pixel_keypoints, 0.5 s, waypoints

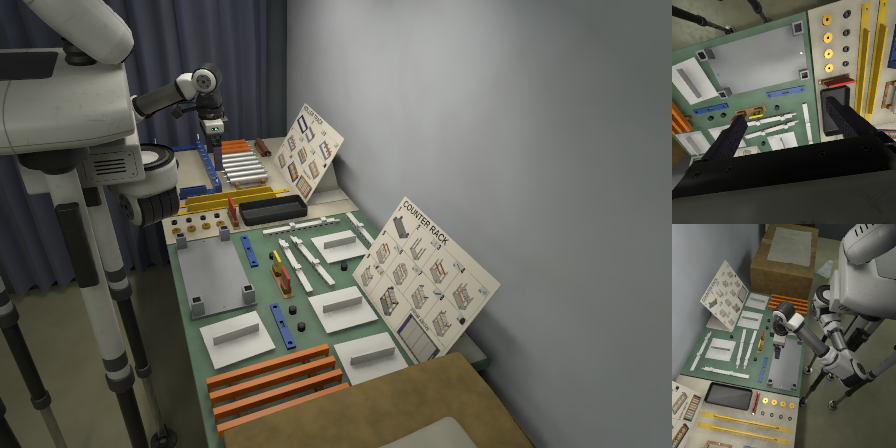R -346 -190 1278, -6 84 55, -40 -52 75, 110. Base. Camera 908, 6 -84 -55

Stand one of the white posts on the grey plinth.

R413367543425431563408414526 B500500500
